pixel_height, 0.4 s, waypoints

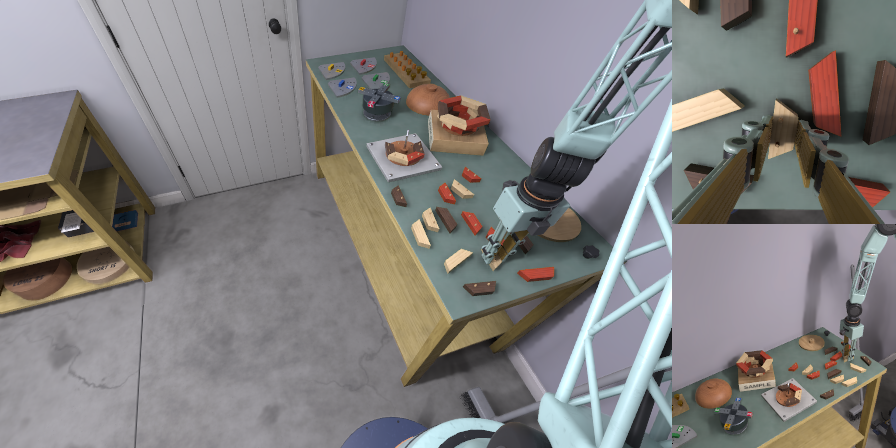R 456 765 494, 0 100 -1, 98 0 18, 31. Base. Camera 795, 0 78 62, 100 0 0

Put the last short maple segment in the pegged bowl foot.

R495253032500500500489 B500500500
